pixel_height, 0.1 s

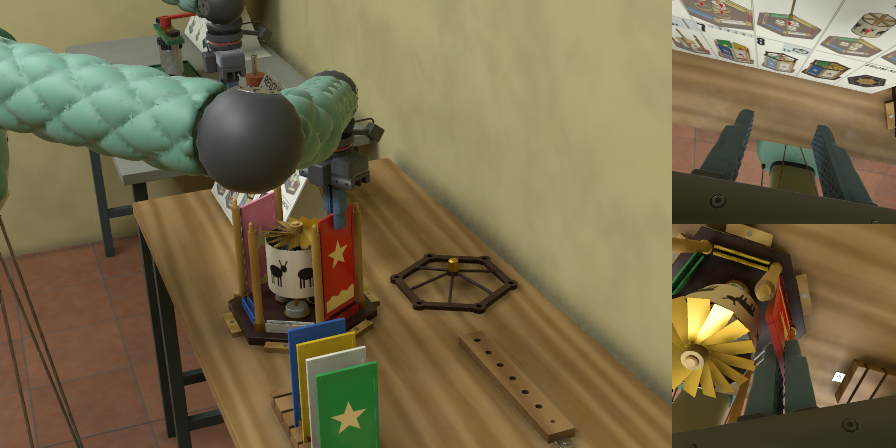R -31 713 1519, 0 100 0, 76 0 -65, 4. L -236 648 1924, 0 100 0, 33 0 -94, 50. Base. Camera 920, -2 43 90, 100 4 0

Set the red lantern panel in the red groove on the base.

R335221203499500500496 L230106272 B500500500
